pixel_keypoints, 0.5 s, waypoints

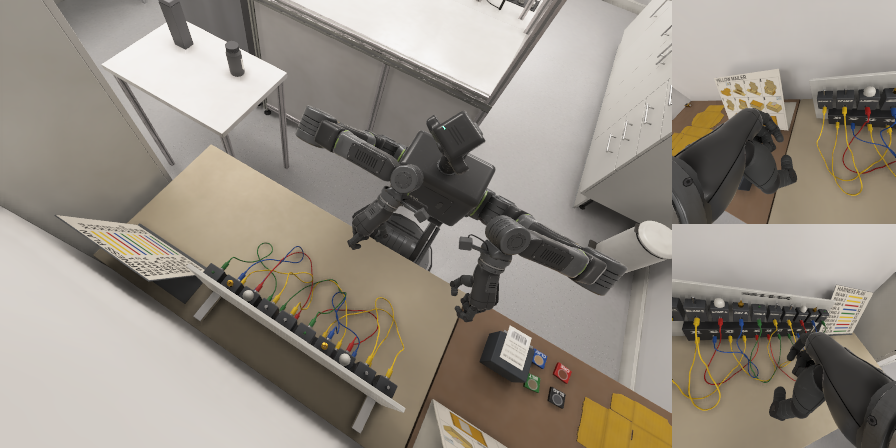R 90 59 890, 2 65 76, -91 32 -25, 28, tips 16 17 107, 16 77 108, 7 44 74, -10 40 66, -22 39 60. L 303 200 809, -36 43 83, -6 -90 44, 12, tips 17 -28 106, 17 -66 108, 7 -44 74, -10 -40 66, -21 -39 59. Base. Camera 1105, 9 -44 -89

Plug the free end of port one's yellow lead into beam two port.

done
